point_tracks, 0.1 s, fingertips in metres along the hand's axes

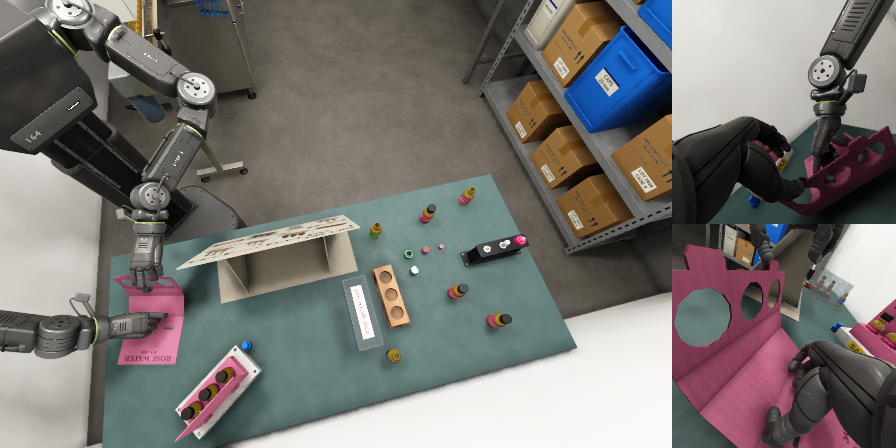R -499 248 823, 0 14 99, 100 -5 0, 33, tips 13 8 91, 13 70 91, 5 36 62, -8 34 56, -18 33 50. L -450 135 734, -5 79 61, -5 -61 79, 37, tips 13 -14 104, 20 -63 105, 5 -63 105, -8 -33 55, -18 -32 50. Base. Camera 853, -1 -38 -93
0: (121.0, 322.0, 0.705)
1: (142.3, 314.5, 0.823)
2: (161.8, 313.5, 0.824)
3 thumb: (0.013, 0.008, 0.091)
4 index: (0.013, 0.070, 0.091)
5 middle: (0.005, 0.036, 0.062)
6 ring: (-0.008, 0.034, 0.056)
7 little: (-0.018, 0.033, 0.050)
10: (132.2, 241.4, 0.661)
11: (154.8, 270.1, 0.756)
12: (144.5, 287.8, 0.711)
13 thumb: (0.013, -0.014, 0.104)
14 index: (0.020, -0.063, 0.105)
15 middle: (0.005, -0.063, 0.105)
16 ring: (-0.008, -0.033, 0.055)
17 little: (-0.018, -0.032, 0.050)
base: (0.000, 0.000, 0.000)

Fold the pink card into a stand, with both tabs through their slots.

0: (122.7, 323.3, 0.711)
1: (143.6, 314.0, 0.830)
2: (162.7, 313.0, 0.831)
3 thumb: (0.013, 0.008, 0.092)
4 index: (0.013, 0.071, 0.094)
5 middle: (0.005, 0.037, 0.061)
10: (118.0, 267.1, 0.613)
11: (143.8, 295.0, 0.708)
12: (132.7, 314.5, 0.665)
13 thumb: (0.013, -0.017, 0.104)
15 middle: (0.005, -0.064, 0.105)
16 ring: (-0.008, -0.034, 0.055)
